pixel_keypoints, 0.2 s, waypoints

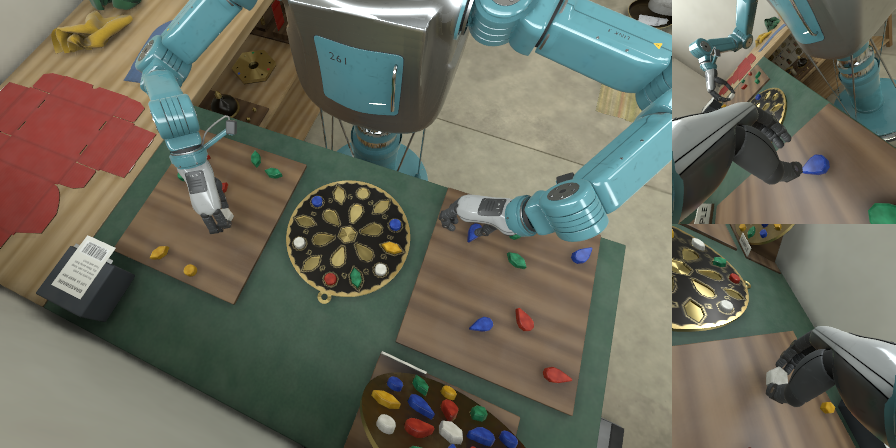R -239 -20 762, 7 39 92, 15 91 -40, 27, tips 16 24 124, 21 66 125, 4 66 126. L 261 6 712, 7 39 92, 90 37 -22, 35, tips 15 -22 124, 22 -71 125, 4 -72 125. Base. Camera 732, -7 -39 -92

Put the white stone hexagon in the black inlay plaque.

R396448489415478487415499494t501510498i500495499m500496499 L676470489667520488640500492t500500500i500500500m500500500
